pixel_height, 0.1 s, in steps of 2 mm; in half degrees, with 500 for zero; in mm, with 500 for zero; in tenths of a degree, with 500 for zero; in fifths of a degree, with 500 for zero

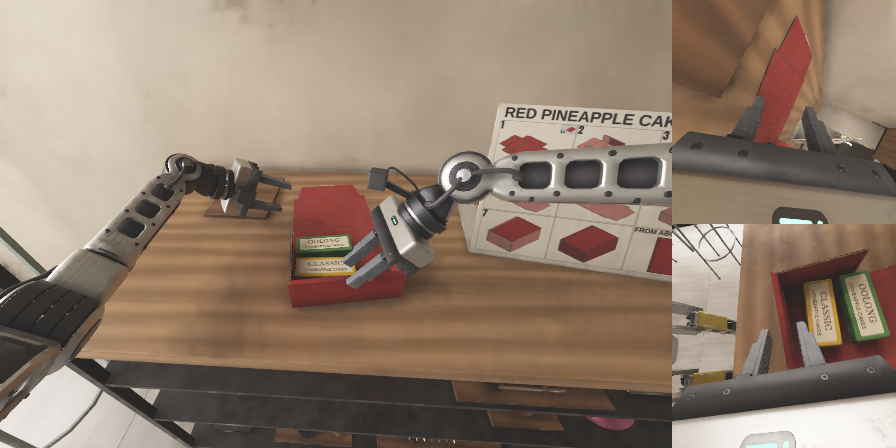R 28 322 281, -67 74 -7, -11 0 99, 34. L -131 344 527, 76 50 41, 44 -87 24, 50. Base. Head 0 39. Camera 1265, 0 63 78, 100 0 0

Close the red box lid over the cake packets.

R352273466 L280196461 B500500500 E500500
